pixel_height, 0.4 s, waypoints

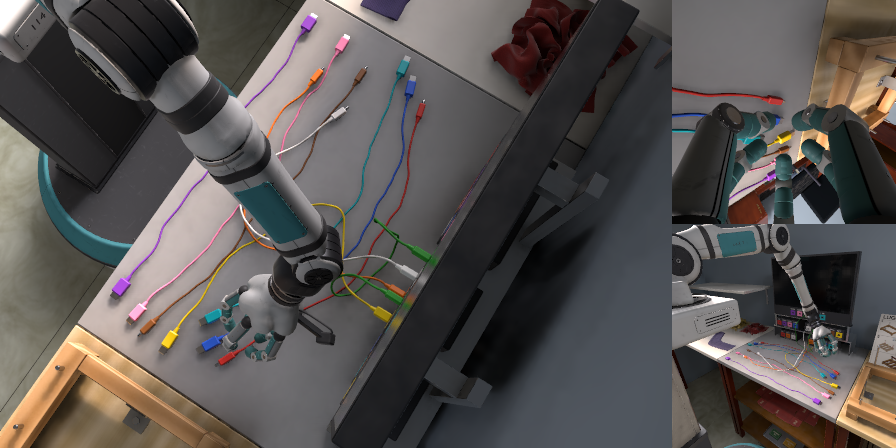R -142 1172 79, -48 79 -39, -86 -50 5, 37, tips 0 -27 147, 25 -8 146, 16 21 146, -16 21 147, -25 -8 147. Base. Camera 1274, 1 98 22, 100 -1 0

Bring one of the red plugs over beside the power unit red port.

R234347050502514500501t500500500i500500500m500501500r500500500l500500500 B500500500
